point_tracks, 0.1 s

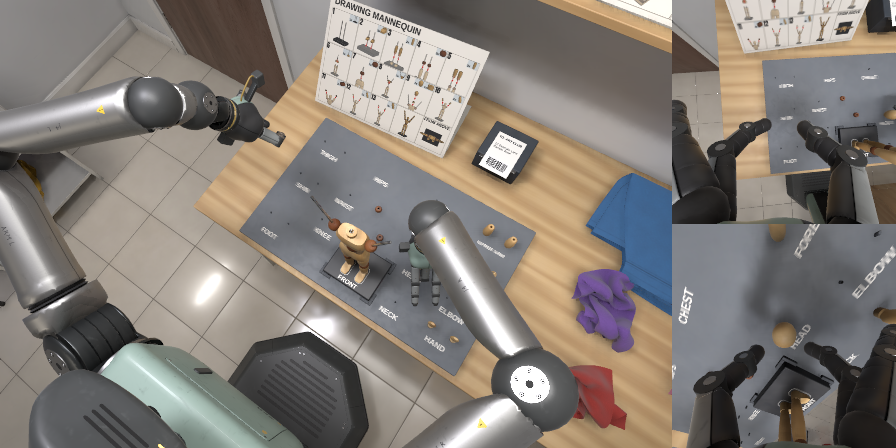R 202 84 977, 8 32 94, 3 95 -32, 46, tips 0 -32 145, 23 103 129, 0 31 146, -23 102 130. L -138 -202 875, 40 -5 92, 73 62 -28, 29, tips 0 25 145, 23 -102 129, 0 -22 146, -23 -102 129. Base. Camera 1049, -9 -32 -94
0: (425.9, 244.8, 0.863)
1: (418.2, 245.0, 0.987)
2: (420.8, 271.8, 0.966)
3: (0.000, -0.032, 0.145)
4: (0.023, 0.103, 0.129)
5: (0.000, 0.031, 0.146)
6: (-0.023, 0.102, 0.130)
10: (235.5, 117.9, 0.764)
11: (278.2, 134.9, 0.868)
12: (262.4, 122.1, 0.881)
13: (0.000, 0.025, 0.145)
14: (0.023, -0.102, 0.129)
15: (0.000, -0.022, 0.146)
16: (-0.023, -0.102, 0.129)
base: (0.000, 0.000, 0.000)

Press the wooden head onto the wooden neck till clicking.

0: (425.8, 244.7, 0.864)
1: (418.1, 245.0, 0.987)
2: (420.7, 271.7, 0.966)
3: (0.000, -0.033, 0.145)
5: (0.000, 0.031, 0.147)
6: (-0.023, 0.103, 0.129)
10: (225.9, 115.6, 0.796)
11: (267.7, 129.3, 0.900)
12: (251.3, 118.3, 0.913)
15: (0.000, -0.023, 0.146)
16: (-0.023, -0.101, 0.130)
